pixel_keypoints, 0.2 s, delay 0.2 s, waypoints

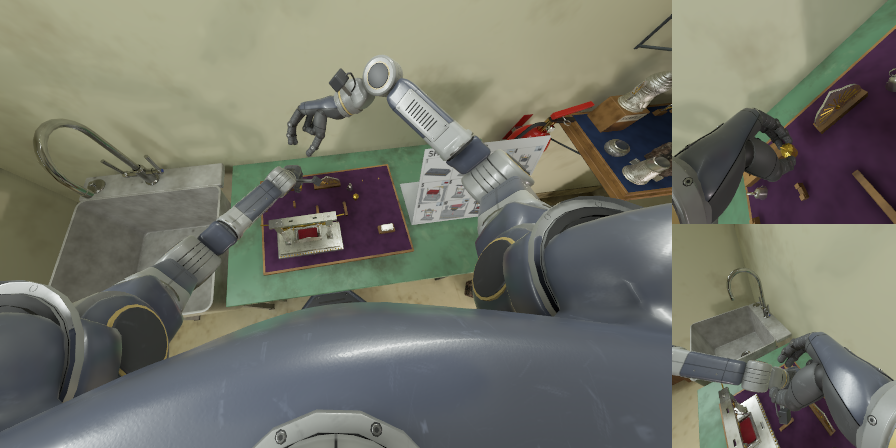R -87 -199 566, -42 74 52, -75 -61 26, 40, tips 15 19 124, 24 74 125, 6 75 125, -10 40 66, -21 39 60. L -145 -146 870, 0 37 93, 1 93 -37, 16, tips 15 -31 124, 23 -62 125, 6 -61 125, -10 -41 59, -21 -40 53. Base. Head -9 67. Camera 824, 0 -38 -92

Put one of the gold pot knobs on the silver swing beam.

R483308497472390499458373496t500500500i500500500m500500500r500500500l500500500 L442423371449457392449449386t502479493i499512496m500508497r500500499l500500499 B501500500 E501496
